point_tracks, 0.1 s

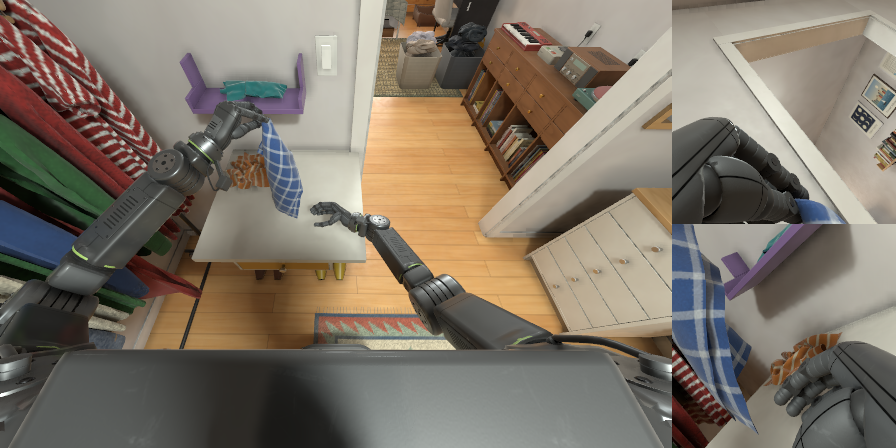R -67 -22 724, -96 29 1, -25 -86 44, 40, tips 13 14 104, 17 66 105, 4 66 105, -10 66 102, -23 68 92. L -163 -227 492, 59 -37 72, -26 75 60, 0, tips 11 -36 105, 20 -43 106, 3 -43 107, -11 -38 102, -23 -40 92. Base. Head 0 57. Camera 1529, 0 -54 -84
0: (350.0, 205.3, 0.722)
1: (316.4, 224.1, 0.711)
2: (312.5, 208.5, 0.737)
3: (0.013, 0.014, 0.104)
4: (0.017, 0.066, 0.105)
5: (0.004, 0.066, 0.105)
6: (-0.010, 0.066, 0.102)
7: (-0.023, 0.068, 0.092)
10: (205.7, 121.9, 0.406)
11: (260.3, 124.1, 0.498)
12: (260.9, 114.7, 0.486)
13: (0.011, -0.036, 0.105)
14: (0.020, -0.043, 0.106)
15: (0.003, -0.043, 0.107)
16: (-0.011, -0.038, 0.102)
17: (-0.023, -0.040, 0.092)
base: (0.000, 0.000, 0.000)
head: (0.001, 1.000)

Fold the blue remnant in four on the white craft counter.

0: (348.9, 205.6, 0.724)
1: (315.0, 223.5, 0.712)
2: (311.5, 208.7, 0.738)
3: (0.013, 0.016, 0.104)
4: (0.017, 0.063, 0.105)
5: (0.004, 0.063, 0.105)
6: (-0.010, 0.063, 0.102)
7: (-0.023, 0.067, 0.092)
10: (205.7, 121.9, 0.406)
11: (260.3, 124.2, 0.498)
12: (260.9, 114.6, 0.486)
13: (0.014, -0.054, 0.100)
14: (0.017, -0.033, 0.101)
15: (0.004, -0.037, 0.103)
